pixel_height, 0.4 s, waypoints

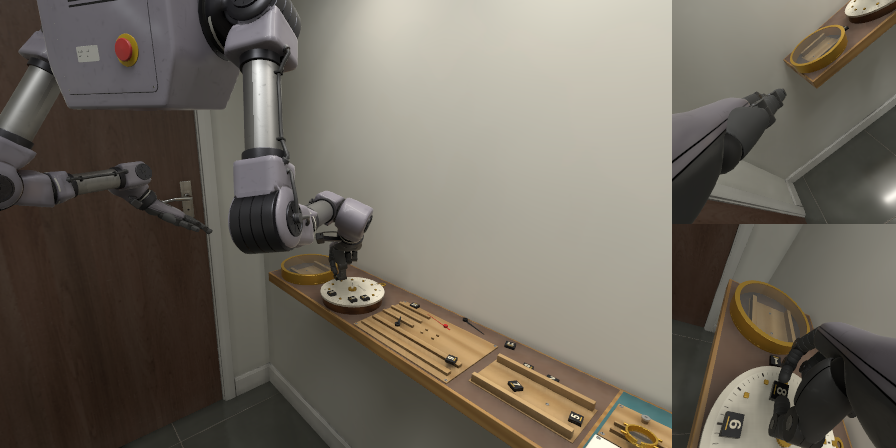R 7 411 920, 0 100 3, -20 -3 98, 7, tips 15 30 109, 22 59 110, 5 45 62, -12 43 56, -28 40 51. L -477 358 1040, 0 100 1, -83 0 -56, 29, tips 56 -104 75, 30 -143 96, 5 -153 102, -20 -145 97, -44 -123 85. Base. Camera 466, 0 28 96, 100 0 0

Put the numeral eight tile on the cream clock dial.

R332279037501492501493t501507497i500493496m500500500r500500500l500499501 L174242108500500500499t500500500i500500500m500500500r500500500l500500500 B500500500
